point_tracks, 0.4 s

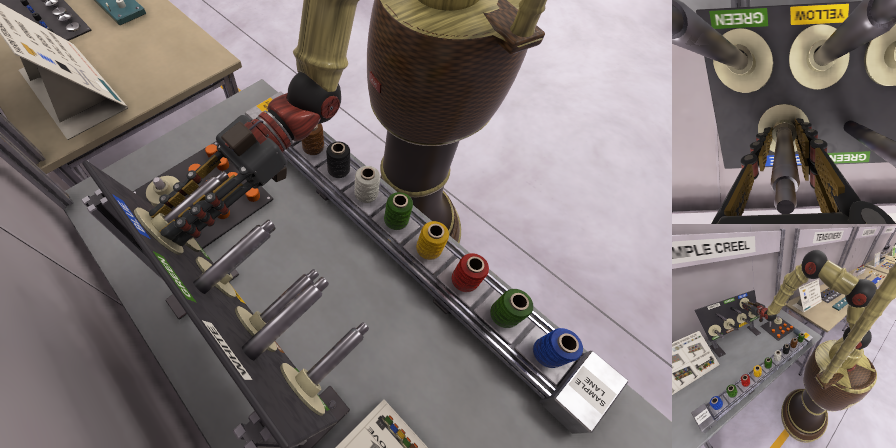R -234 -8 553, -73 68 -13, 66 64 -39, 36. Base. Camera 820, -2 -50 -86
0: (235.4, 162.9, 0.569)
1: (162.5, 205.7, 0.564)
2: (181.9, 230.3, 0.542)
base: (0.000, 0.000, 0.000)

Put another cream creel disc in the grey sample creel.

0: (234.6, 163.0, 0.568)
1: (158.9, 202.5, 0.567)
2: (183.9, 234.3, 0.538)
